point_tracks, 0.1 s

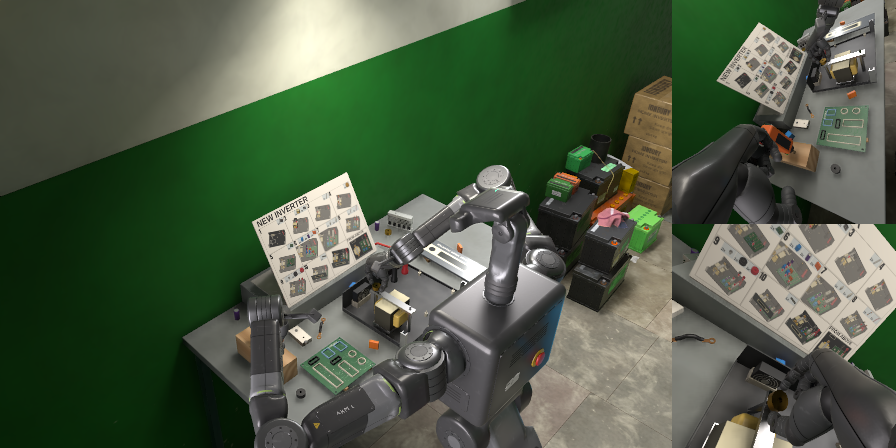R 125 187 1922, 1 82 58, -63 -44 64, 18, tips 15 24 124, 15 70 125, 7 43 74, -10 40 66, -22 39 59. L -130 286 1513, 0 82 57, -3 57 -82, 20, tips 17 -22 107, 17 -72 108, 6 -43 74, -10 -40 66, -21 -39 59. Base. Camera 1375, -1 -82 -57
0: (376.8, 252.8, 1.853)
1: (379.7, 286.7, 1.910)
2: (371.5, 280.6, 1.934)
3: (0.015, 0.024, 0.124)
4: (0.015, 0.070, 0.125)
5: (0.007, 0.043, 0.074)
6: (-0.010, 0.040, 0.066)
7: (-0.022, 0.039, 0.059)
10: (278.8, 304.0, 1.444)
11: (280.7, 346.9, 1.496)
12: (282.3, 334.8, 1.529)
13: (0.017, -0.022, 0.107)
14: (0.017, -0.072, 0.108)
15: (0.006, -0.043, 0.074)
16: (-0.010, -0.040, 0.066)
17: (-0.021, -0.039, 0.059)
base: (0.000, 0.000, 0.000)

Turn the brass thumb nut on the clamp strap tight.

0: (376.8, 252.9, 1.853)
1: (379.0, 286.2, 1.912)
2: (372.2, 281.1, 1.932)
3: (0.015, 0.028, 0.124)
4: (0.015, 0.065, 0.125)
7: (-0.021, 0.039, 0.059)
10: (278.9, 303.9, 1.444)
11: (280.8, 347.0, 1.496)
12: (282.4, 334.7, 1.530)
14: (0.016, -0.072, 0.108)
15: (0.006, -0.044, 0.074)
16: (-0.010, -0.040, 0.065)
17: (-0.021, -0.039, 0.060)
